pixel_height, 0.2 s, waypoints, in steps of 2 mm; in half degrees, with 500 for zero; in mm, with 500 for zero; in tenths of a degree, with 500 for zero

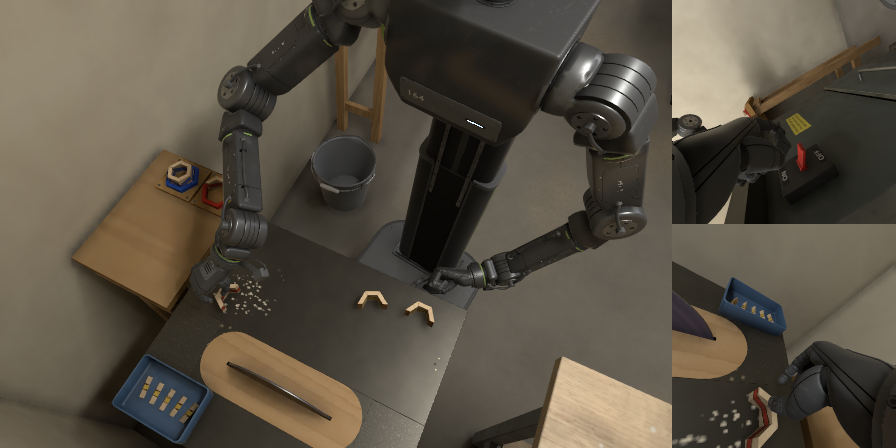R -271 910 340, -5 100 -3, -86 -6 -50, 10, tips 12 24 104, 12 55 106, 6 37 62, -8 34 55, -18 33 50. L 206 1098 399, -67 26 -70, 72 0 -69, 0, tips 28 -65 79, 24 -92 102, 4 -33 53, -8 -31 49, -19 -31 46. Base. Camera 1878, -2 87 49, 100 2 0

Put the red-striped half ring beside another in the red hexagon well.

R218300469500499500501t500500500i500500500m500500499r500500500l500500500 L427298390t500499500i500500500m500500500r500499500l501501500 B500500500
